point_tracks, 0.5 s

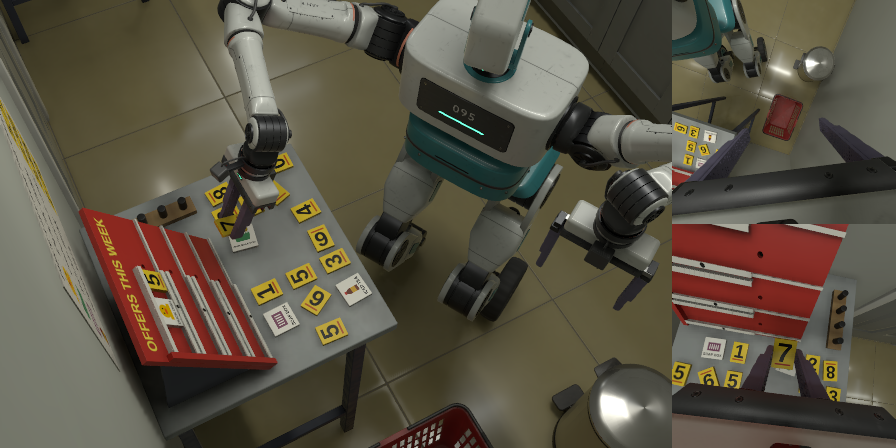R -204 -2 1535, -33 59 73, -49 -77 40, 39. L 402 91 1284, -2 49 87, 83 49 -26, 128. Camera 1464, 2 -49 -87
0: (246.2, 183.4, 1.447)
1: (237.4, 233.8, 1.523)
2: (224.3, 210.7, 1.547)
10: (603.6, 243.9, 1.179)
11: (622.1, 301.8, 1.265)
12: (539.7, 255.6, 1.303)

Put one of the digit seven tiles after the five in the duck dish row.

0: (218.9, 189.8, 1.377)
1: (189.1, 242.9, 1.425)
2: (178.6, 222.1, 1.445)
10: (603.7, 244.0, 1.179)
11: (622.1, 301.9, 1.265)
12: (539.7, 255.6, 1.303)
